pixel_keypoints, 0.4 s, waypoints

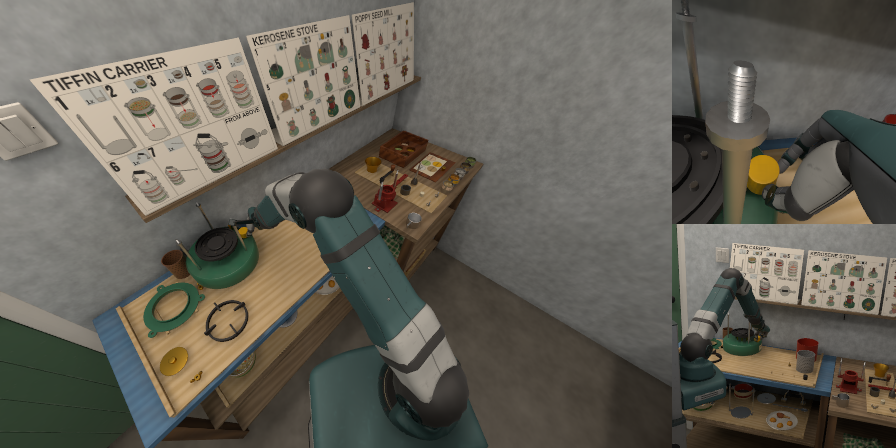R -317 23 874, -45 64 62, -17 -74 65, 9, tips 15 30 123, 16 61 124, 6 45 63. Base. Camera 773, 0 -66 -75

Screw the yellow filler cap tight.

R423475502412510504413505496t501511498i501490497m500500500 B500500500
